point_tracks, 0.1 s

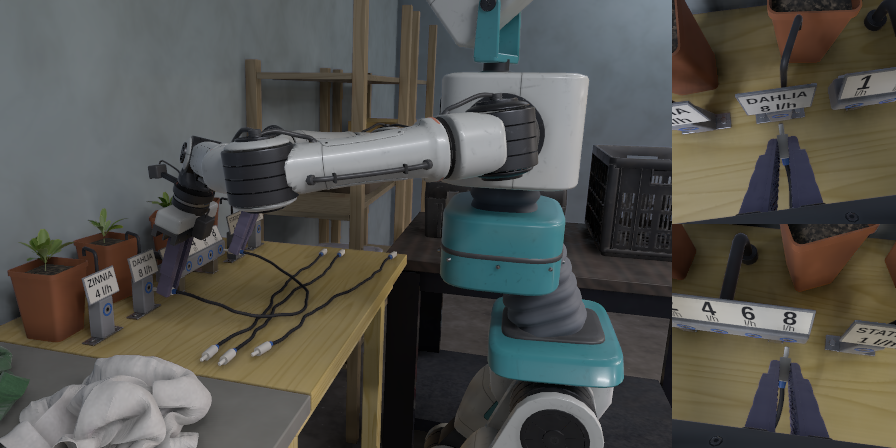R -225 53 1312, -38 89 25, 29 -14 95, 12. L -307 114 1054, -33 87 36, 30 -26 92, 12. Base. Camera 413, 1 -97 -23
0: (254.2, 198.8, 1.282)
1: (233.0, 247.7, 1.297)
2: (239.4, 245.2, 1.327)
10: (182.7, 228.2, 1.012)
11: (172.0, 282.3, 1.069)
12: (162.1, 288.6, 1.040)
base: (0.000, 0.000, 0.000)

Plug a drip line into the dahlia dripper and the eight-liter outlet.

0: (251.0, 198.3, 1.284)
1: (231.0, 246.7, 1.304)
2: (235.1, 245.1, 1.323)
10: (178.9, 227.5, 1.015)
11: (166.7, 282.6, 1.067)
12: (160.4, 286.5, 1.048)
